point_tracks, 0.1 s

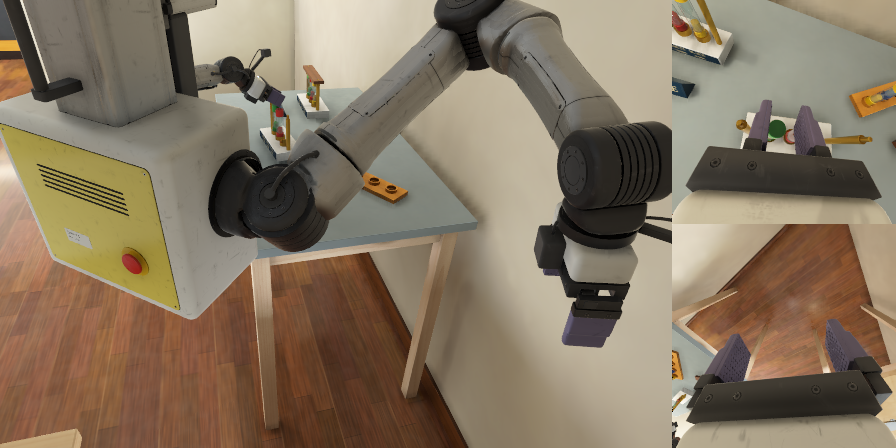R 267 84 504, 10 79 61, -17 61 -77, 94. L -185 -397 1401, 74 28 60, 40 54 -74, 31. Base. Camera 658, 5 -81 -58
0: (598.5, 212.3, 0.431)
1: (559.9, 263.0, 0.547)
2: (584.4, 338.5, 0.460)
10: (243.1, 78.4, 1.328)
11: (278.7, 99.4, 1.382)
12: (273.9, 94.1, 1.420)
base: (0.000, 0.000, 0.000)

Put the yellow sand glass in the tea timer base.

0: (599.3, 212.3, 0.430)
1: (560.5, 263.1, 0.547)
2: (585.2, 338.7, 0.459)
10: (253.2, 80.3, 1.298)
11: (289.7, 102.2, 1.348)
12: (283.3, 95.5, 1.394)
